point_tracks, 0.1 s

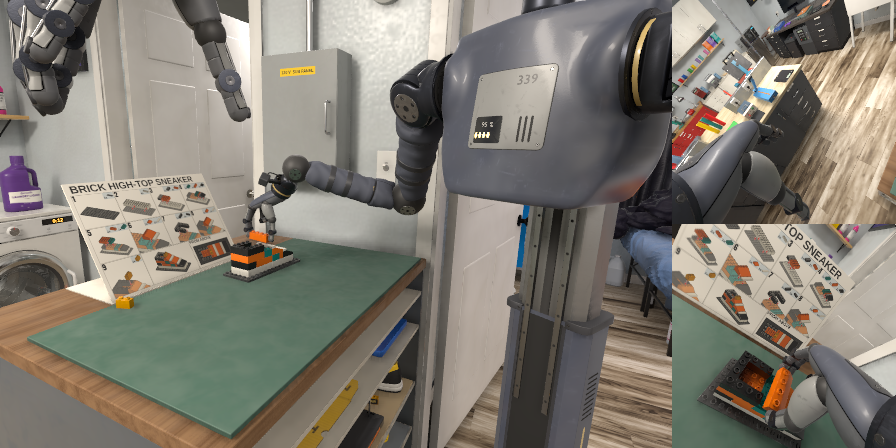R -214 29 1077, -7 98 21, -85 -17 51, 60, tips 15 8 125, 24 83 126, 6 82 125, -10 42 58, -22 41 52. L -125 -86 263, -2 98 21, 84 -10 54, 96, tips 15 12 123, 21 -106 124, 4 -106 125, -13 -107 122, -28 -104 102. Base. Camera 371, 2 -98 -21
0: (260.6, 191.2, 1.052)
1: (270.0, 236.1, 1.057)
2: (248.9, 230.9, 1.098)
3: (0.015, 0.008, 0.125)
4: (0.024, 0.083, 0.126)
5: (0.006, 0.082, 0.125)
6: (-0.010, 0.042, 0.058)
7: (-0.022, 0.041, 0.052)
10: (137.6, -102.1, 0.238)
11: (235.7, 104.6, 0.294)
12: (49.3, 92.0, 0.232)
13: (0.015, 0.012, 0.123)
14: (0.021, -0.106, 0.124)
15: (0.004, -0.106, 0.125)
16: (-0.013, -0.107, 0.122)
17: (-0.028, -0.104, 0.102)
base: (0.000, 0.000, 0.000)

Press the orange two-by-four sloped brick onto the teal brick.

0: (260.3, 193.2, 1.054)
1: (268.0, 237.5, 1.061)
2: (250.7, 233.5, 1.094)
3: (0.015, 0.015, 0.124)
4: (0.024, 0.080, 0.126)
5: (0.006, 0.079, 0.125)
6: (-0.010, 0.041, 0.058)
10: (137.2, -101.8, 0.238)
11: (235.4, 104.8, 0.294)
12: (48.9, 92.3, 0.232)
